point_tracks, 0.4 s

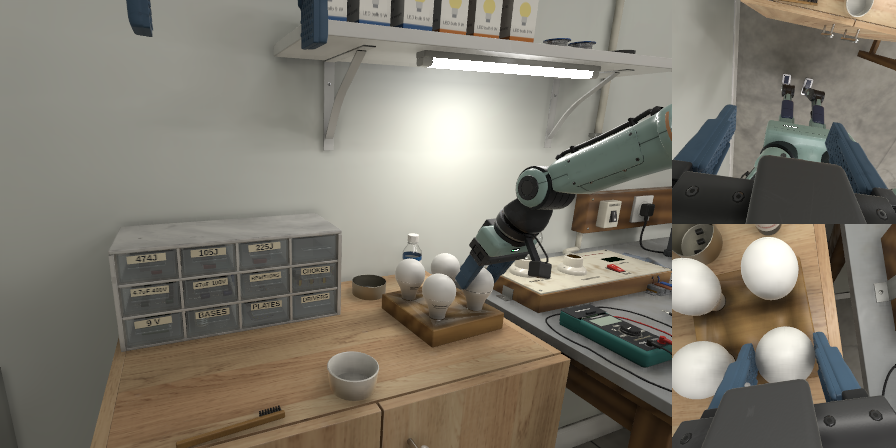R 270 102 763, -23 70 67, 91 -9 40, 59. L -64 -127 249, -1 97 25, 93 -8 36, 94. Camera 380, 1 -97 -25
0: (509.2, 233.2, 0.682)
1: (460.2, 279.3, 0.747)
2: (492.0, 273.6, 0.779)
10: (222.0, -221.6, 0.219)
11: (319.2, 27.3, 0.269)
12: (130.7, 7.8, 0.228)

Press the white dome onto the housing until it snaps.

0: (509.2, 232.1, 0.682)
1: (463.4, 277.7, 0.750)
2: (489.4, 273.2, 0.775)
10: (221.9, -221.4, 0.219)
11: (319.1, 27.4, 0.269)
12: (130.6, 7.9, 0.228)
